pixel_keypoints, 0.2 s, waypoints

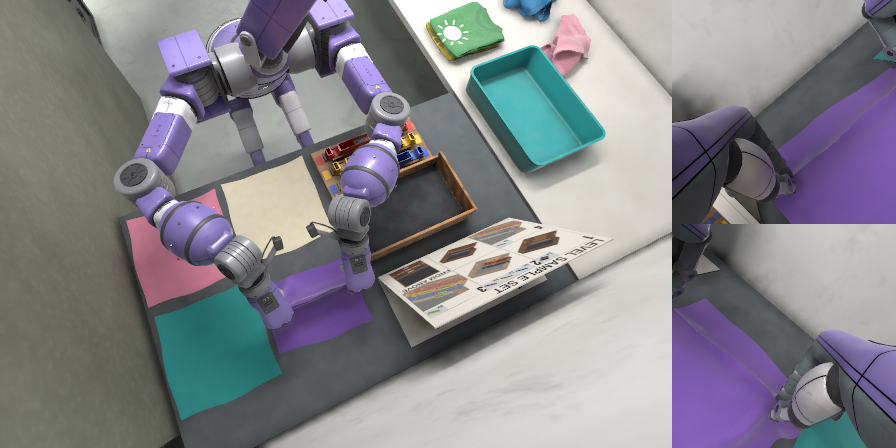R -126 205 839, -4 32 95, 54 81 -25, 0, tips 16 40 125, 16 54 126, 6 45 63, -10 43 56. L 37 141 868, -3 32 95, -28 -91 30, 0, tips 15 -43 124, 16 -56 126, 7 -45 63, -10 -43 56. Base. Camera 933, 4 -32 -95

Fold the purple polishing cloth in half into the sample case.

R441618492444620493449631493t502524490i505474489m500500501r500499500 L519568492513577493515589493t503478490i505523489m500500500r500501501 B500500500
